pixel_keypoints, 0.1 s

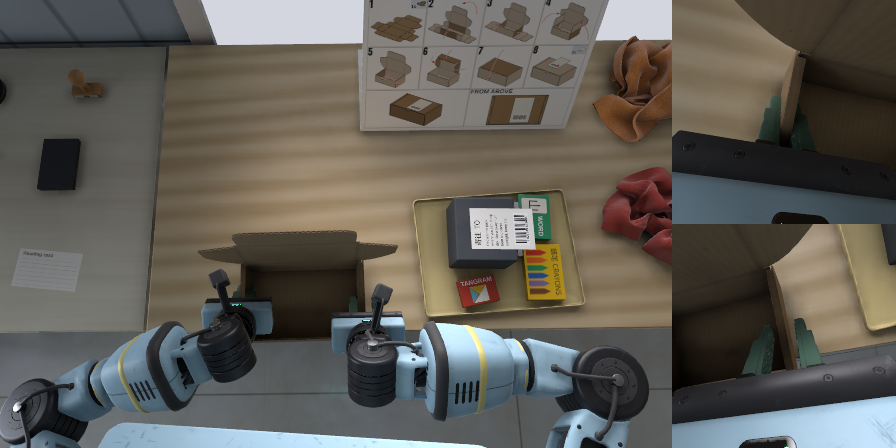R 49 139 938, -1 -31 95, 100 -2 0, 26. L -164 125 992, -2 -29 96, 100 -3 2, 9. Base. Camera 1023, 0 -27 -96

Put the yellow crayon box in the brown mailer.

R554672452524632463570632463 L400645500416600500403600500 B500500500
